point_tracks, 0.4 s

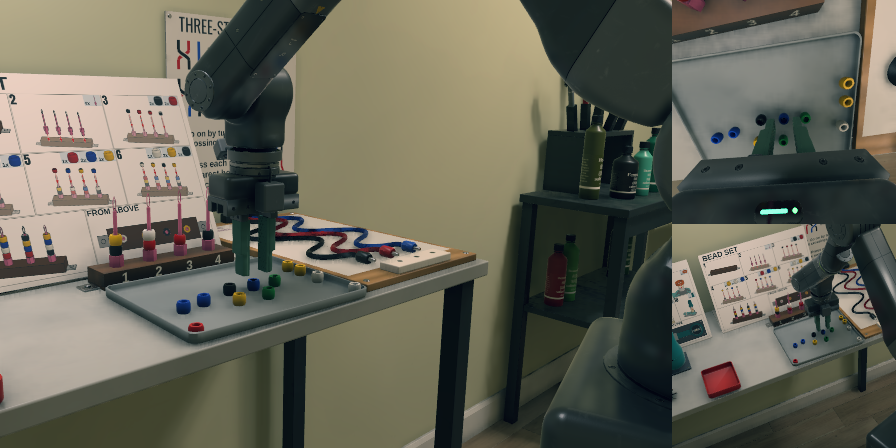R -109 53 870, -3 98 20, 76 -11 64, 25. Camera 272, 3 -98 -20
0: (253.6, 172.8, 0.846)
1: (238.5, 265.5, 0.856)
2: (266.8, 260.5, 0.885)

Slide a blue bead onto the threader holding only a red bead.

0: (253.0, 184.9, 0.849)
1: (238.0, 277.1, 0.859)
2: (266.1, 271.7, 0.888)
